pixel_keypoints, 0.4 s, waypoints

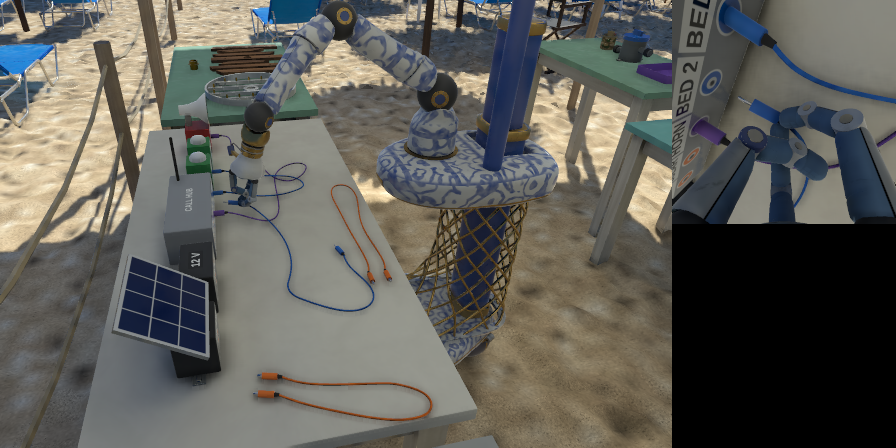R -261 -58 1367, -27 83 48, 94 13 31, 13, tips 0 28 102, 8 0 137, -8 0 137. Base. Camera 735, 1 -84 -54

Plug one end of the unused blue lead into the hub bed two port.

R408410496396468498405469496t500500501i486498491m514499492 B500500500
